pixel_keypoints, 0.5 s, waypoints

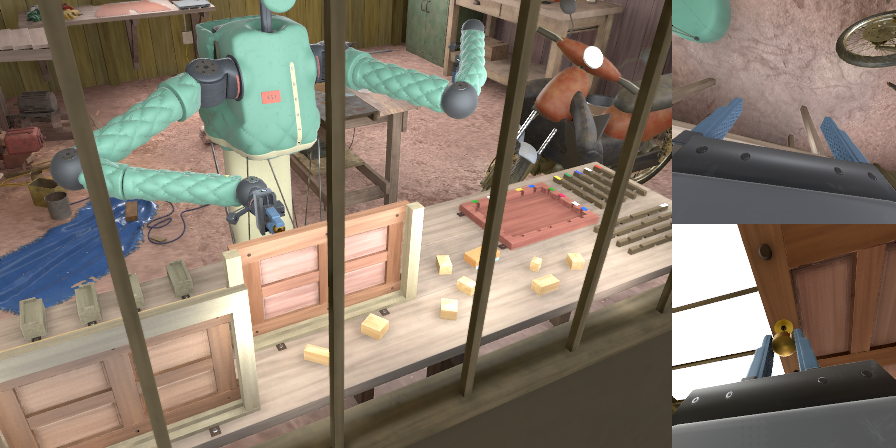R -139 14 1404, 43 48 -76, 1 84 54, 28. L 521 -559 2287, 0 84 54, 86 -27 43, 110. Base. Camera 1038, 0 -84 -54

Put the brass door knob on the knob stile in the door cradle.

R428477493444501495445520491 L632246500 B500500500
